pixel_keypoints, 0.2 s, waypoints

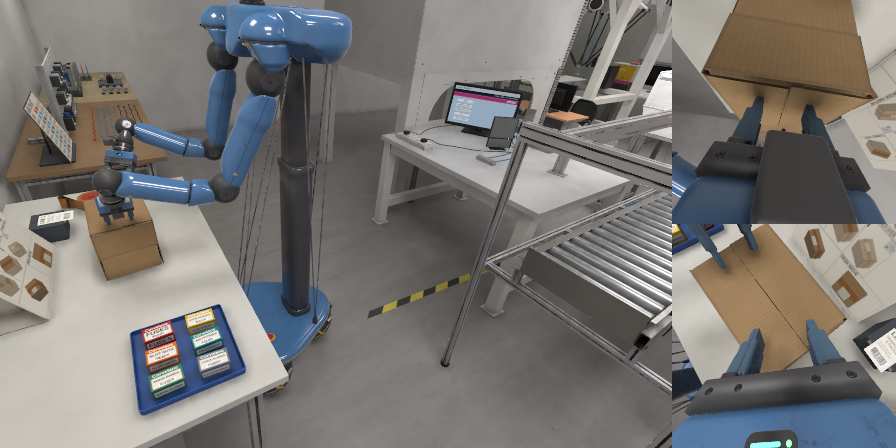R -809 -147 1310, -7 99 -14, -98 -9 -19, 60. L -727 -22 1190, -36 44 83, -83 25 -49, 56. Base. Camera 870, 6 -84 -53

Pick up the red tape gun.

R284389529287437528266432538 L274457526266487523295478526 B500500500
